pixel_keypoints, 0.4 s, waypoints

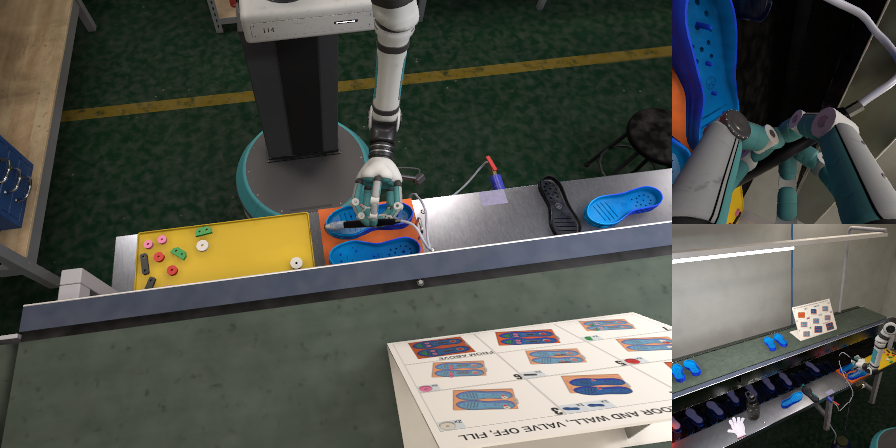R 90 -3 1008, -10 98 -15, -69 -18 -70, 15, tips 0 -11 139, 11 -10 140, 8 16 143, -7 17 143, -11 -10 141. Base. Camera 1035, 0 -43 -90

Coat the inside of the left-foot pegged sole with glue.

R560419498559496492553494504t500513490i489521488m499470482r498468481l512521488 B500500500
